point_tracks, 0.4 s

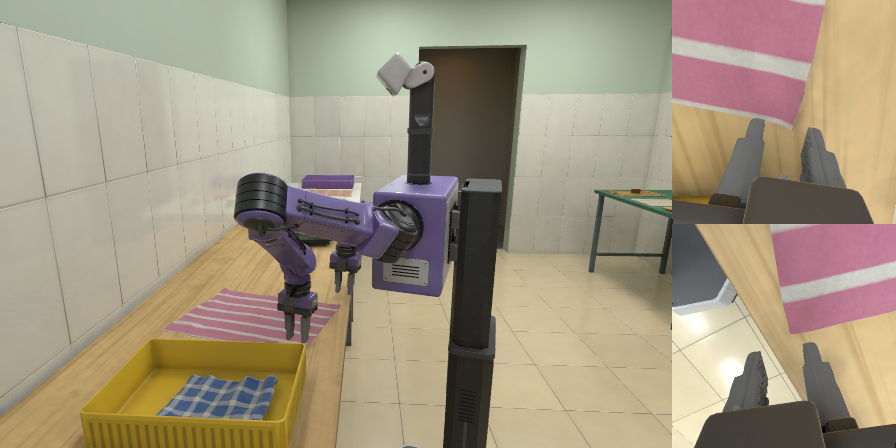R 27 217 1434, -4 97 26, -94 -13 32, 31. L -102 296 1147, -3 97 25, 94 11 -32, 32. Base. Camera 616, -1 -97 -24
0: (345.0, 254.0, 1.404)
1: (350.5, 289.5, 1.426)
2: (336.0, 286.8, 1.443)
10: (296.7, 292.5, 1.117)
11: (305.5, 336.2, 1.138)
12: (287.6, 332.5, 1.155)
base: (0.000, 0.000, 0.000)

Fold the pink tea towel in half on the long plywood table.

0: (343.3, 257.0, 1.405)
1: (348.8, 292.4, 1.428)
2: (334.3, 289.6, 1.444)
10: (297.2, 295.0, 1.119)
11: (306.0, 338.6, 1.140)
12: (288.1, 334.7, 1.157)
